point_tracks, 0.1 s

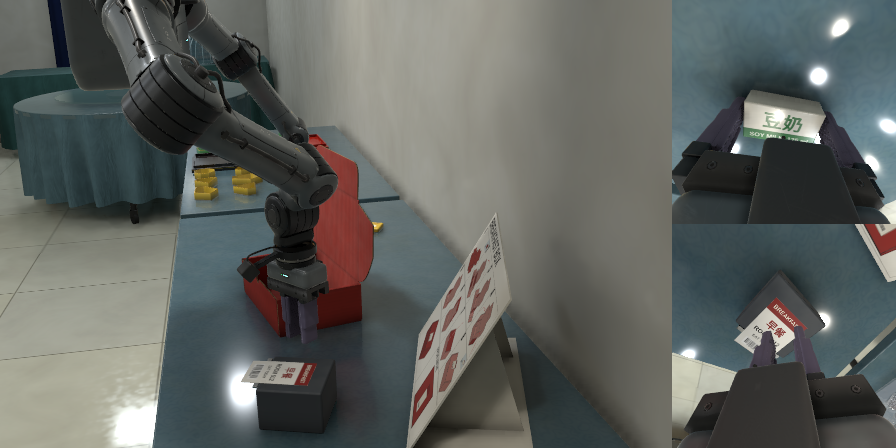R -57 177 1277, 6 95 31, 71 18 -68, 26. L -104 15 2239, 5 95 30, -85 19 -48, 94. Base. Camera 1479, -4 -95 -30
0: (295.1, 262.4, 1.240)
1: (291.0, 326.7, 1.293)
2: (310.2, 334.2, 1.262)
10: (296.4, 188.0, 2.203)
11: (281.4, 232.1, 2.212)
12: (316.0, 224.3, 2.267)
base: (0.000, 0.000, 0.000)

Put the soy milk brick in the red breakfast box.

10: (296.4, 188.0, 2.203)
11: (281.9, 232.0, 2.212)
12: (315.6, 224.4, 2.266)
